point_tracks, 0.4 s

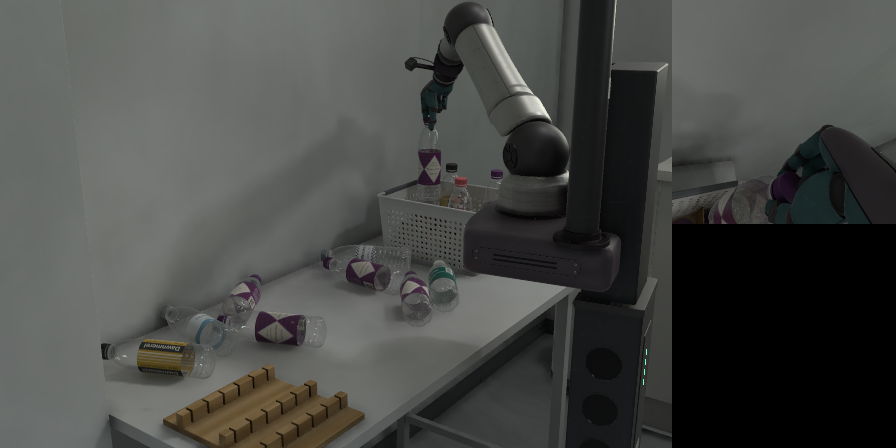R 252 -271 2148, -2 96 29, -21 -29 93, 10, tips 15 28 125, 15 63 125, 6 44 68, -10 41 61, -21 40 55. Base. Camera 1453, -2 -96 -29
0: (430.4, 78.1, 2.112)
1: (429.8, 123.9, 2.134)
2: (426.3, 121.9, 2.162)
3: (0.015, 0.028, 0.125)
4: (0.015, 0.063, 0.125)
5: (0.006, 0.044, 0.068)
6: (-0.010, 0.041, 0.061)
7: (-0.021, 0.040, 0.055)
base: (0.000, 0.000, 0.000)

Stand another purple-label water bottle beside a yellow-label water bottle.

0: (430.2, 106.3, 2.133)
1: (429.0, 150.9, 2.160)
2: (426.7, 149.4, 2.178)
3: (0.015, 0.034, 0.124)
4: (0.016, 0.058, 0.125)
6: (-0.010, 0.041, 0.062)
